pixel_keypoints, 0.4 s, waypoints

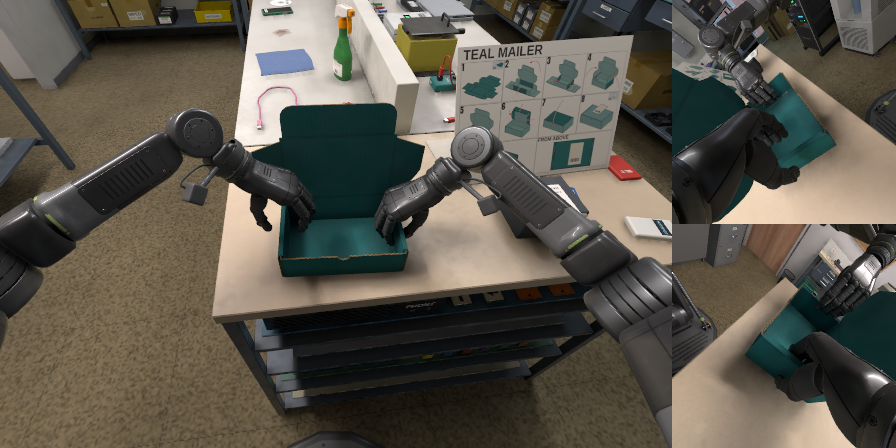R 125 28 663, -5 66 75, -98 10 -15, 5, tips 15 39 123, 21 60 125, 4 59 124, -12 59 121, -28 58 109. L -97 2 615, 4 65 76, -100 3 2, 48, tips 15 -15 124, 21 -78 125, 4 -78 125, -12 -79 122, -27 -81 109. Base. Head 0 48. Camera 542, 0 -66 -76

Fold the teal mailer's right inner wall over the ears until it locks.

R570457499564519500555521502t500507497i500493498m500496498r500500500l500499500 L453422440447502450487485462t500500500i500501501m500499500r500500500l500500500 B500500500
